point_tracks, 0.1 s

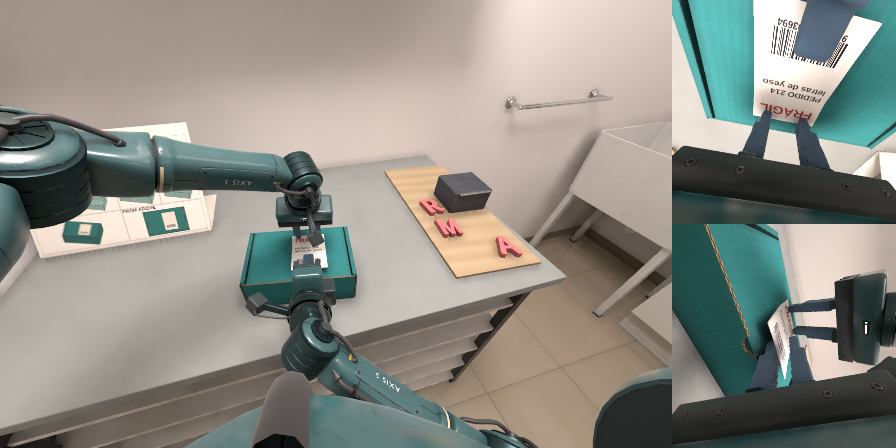R -56 84 539, -10 -40 91, -3 -92 -40, 15. L -67 21 616, -4 49 87, -100 6 -8, 32. Base. Head -9 41. Camera 1360, 0 -75 -66
0: (308.5, 302.4, 0.430)
1: (308.6, 270.5, 0.546)
2: (307.3, 256.1, 0.532)
10: (303.0, 203.6, 0.512)
11: (295.6, 232.5, 0.614)
12: (317.5, 231.2, 0.618)
base: (0.000, 0.000, 0.000)
head: (-0.151, 0.720)

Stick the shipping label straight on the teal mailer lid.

0: (308.5, 302.1, 0.429)
1: (308.5, 270.3, 0.545)
2: (307.3, 255.9, 0.531)
10: (303.4, 205.2, 0.515)
11: (295.6, 233.8, 0.617)
12: (317.6, 232.5, 0.621)
